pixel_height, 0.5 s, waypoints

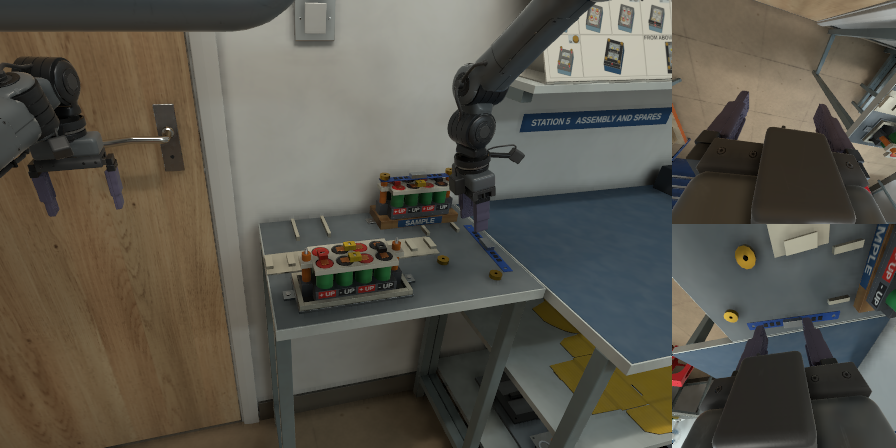R 311 420 775, 22 97 4, -20 1 98, 52. L -436 334 641, 0 100 0, 95 0 30, 94. Base. Camera 507, 1 49 87, 100 -2 0

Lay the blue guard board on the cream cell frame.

R490226052502506496500 L085203174 B500500500
